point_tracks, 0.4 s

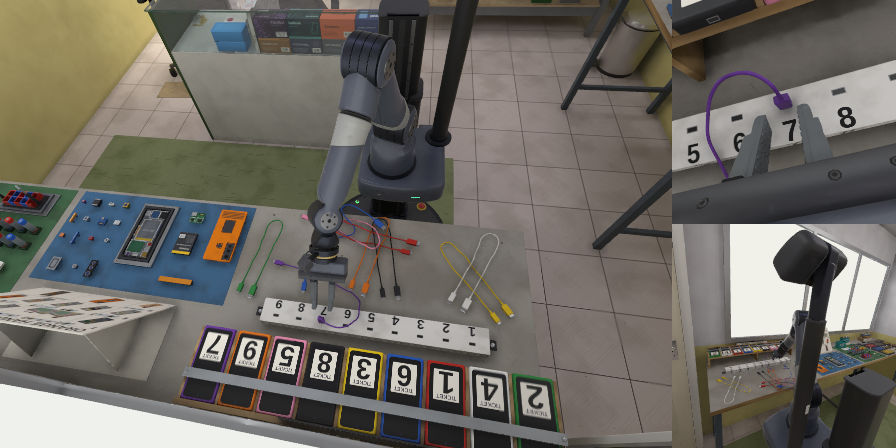R -33 196 877, -4 96 28, -98 -8 15, 28. Base. Camera 908, -8 -54 -84
0: (322.7, 257.7, 0.843)
1: (331.1, 304.5, 0.874)
2: (311.9, 302.2, 0.881)
base: (0.000, 0.000, 0.000)

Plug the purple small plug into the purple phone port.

0: (320.5, 238.8, 0.795)
1: (331.0, 284.4, 0.844)
2: (311.2, 282.2, 0.851)
